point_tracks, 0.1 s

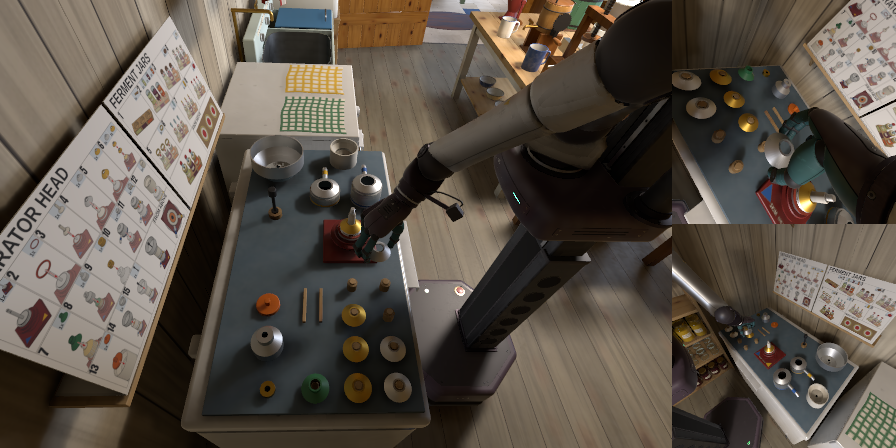R 97 59 782, -5 64 76, -87 35 -36, 55, tips 15 12 124, 24 82 125, 6 81 126, -10 40 64, -21 39 58. Base. Camera 801, 4 -64 -77
0: (386.1, 213.9, 0.690)
1: (390.5, 242.7, 0.795)
2: (363.5, 255.0, 0.768)
3: (0.015, 0.012, 0.124)
4: (0.024, 0.082, 0.125)
5: (0.006, 0.081, 0.126)
6: (-0.010, 0.040, 0.064)
7: (-0.021, 0.039, 0.058)
base: (0.000, 0.000, 0.000)

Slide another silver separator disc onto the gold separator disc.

0: (371.9, 187.7, 0.722)
1: (377.9, 218.9, 0.826)
2: (352.2, 229.7, 0.801)
3: (0.015, 0.013, 0.124)
4: (0.024, 0.081, 0.125)
6: (-0.010, 0.041, 0.064)
7: (-0.021, 0.039, 0.059)
